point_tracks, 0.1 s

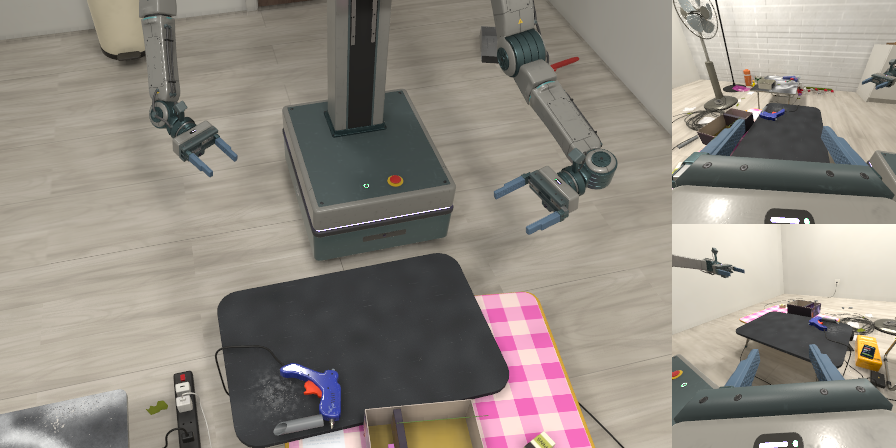R -287 -150 1615, 72 63 -28, -67 53 -52, 70. L 384 -29 1389, -89 43 -11, -39 -64 66, 110. Camera 1619, 0 -67 -74
0: (188.3, 134.1, 1.649)
1: (233.5, 154.1, 1.639)
2: (205.9, 171.5, 1.591)
10: (562.0, 185.5, 1.403)
11: (497.3, 191.0, 1.432)
12: (532.3, 229.0, 1.346)

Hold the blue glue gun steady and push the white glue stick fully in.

0: (190.1, 140.0, 1.595)
1: (234.8, 163.2, 1.589)
2: (213.2, 178.0, 1.550)
10: (556.4, 184.0, 1.386)
11: (495.8, 195.6, 1.409)
12: (518.6, 222.3, 1.349)
